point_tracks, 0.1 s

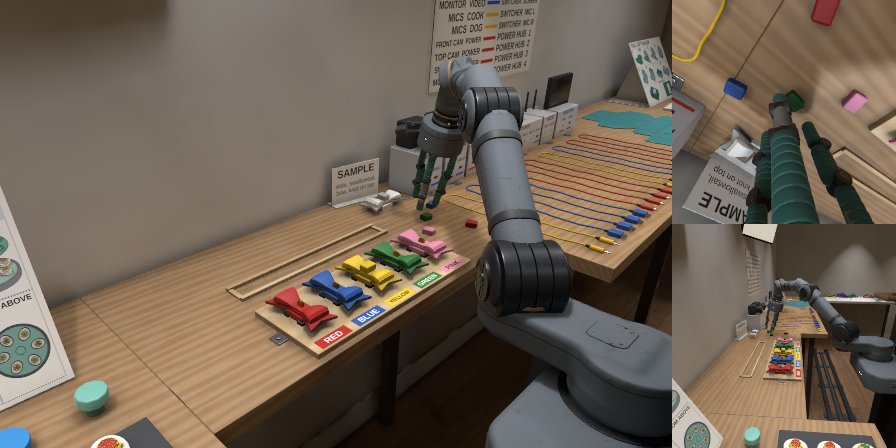R 209 -60 1241, -13 80 59, 55 55 -62, 43. Base. Camera 1383, 0 -91 -43
0: (436.1, 153.3, 1.170)
1: (414.8, 190.8, 1.260)
2: (432.4, 204.8, 1.221)
base: (0.000, 0.000, 0.000)

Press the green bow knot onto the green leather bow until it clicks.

0: (435.9, 155.4, 1.172)
1: (414.7, 192.7, 1.263)
2: (432.2, 206.8, 1.223)
